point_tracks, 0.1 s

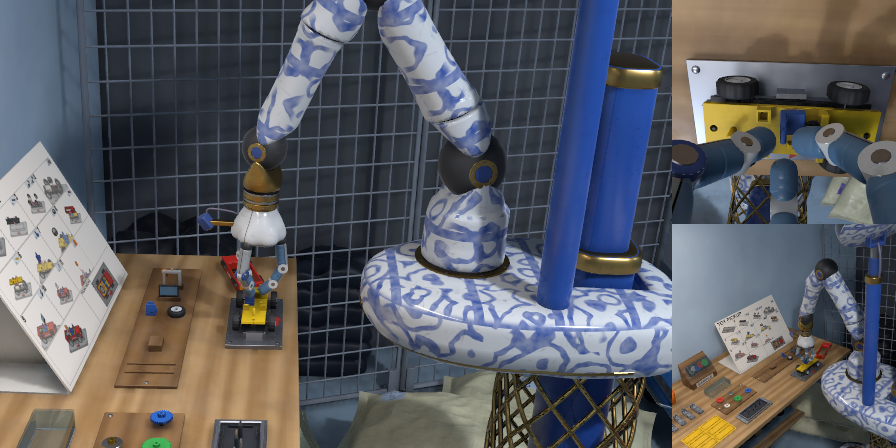R -140 107 1566, -10 92 37, 43 -30 85, 13, tips 0 -15 146, 13 7 146, -12 7 146. Base. Camera 765, 5 -93 -37
0: (258.3, 220.9, 1.522)
1: (248.7, 288.5, 1.552)
2: (258.3, 281.7, 1.580)
3: (0.000, -0.015, 0.146)
4: (0.013, 0.007, 0.146)
5: (-0.012, 0.007, 0.146)
base: (0.000, 0.000, 0.000)

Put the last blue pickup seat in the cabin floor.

0: (247.5, 204.4, 1.512)
1: (237.5, 273.6, 1.539)
2: (249.5, 265.5, 1.573)
3: (0.000, -0.018, 0.146)
4: (0.015, 0.009, 0.146)
5: (-0.016, 0.009, 0.146)
